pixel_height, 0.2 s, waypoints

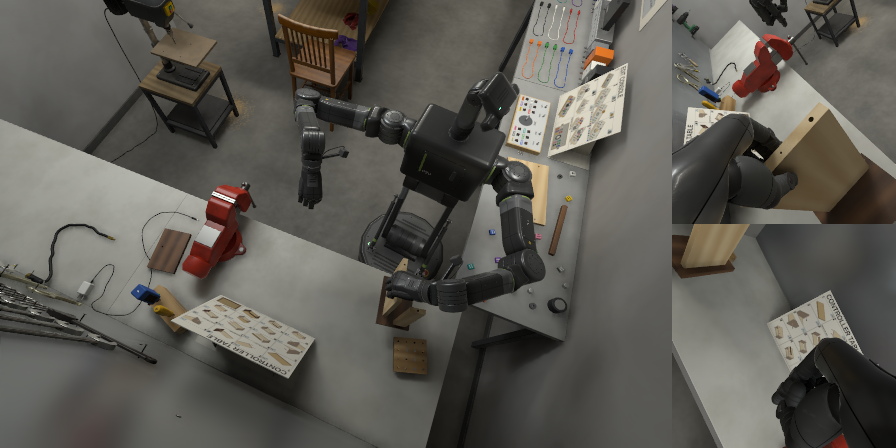R -87 1048 547, -17 98 -2, 9 0 -100, 0, tips 21 44 80, 18 47 124, 6 44 74, -10 40 66, -23 39 60. L 193 1027 244, 0 100 1, 87 0 -49, 8, tips 17 -42 124, 19 -67 125, 4 -63 125, -12 -59 121, -28 -61 109. Base. Camera 1380, -1 91 41, 100 1 0

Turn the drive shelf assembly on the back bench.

R313201334500500500500t501499500i500501501m500500500r500500500l500500500 L402286356500500500492t501461474i501525490m501513495r501505498l500500500 B518489474
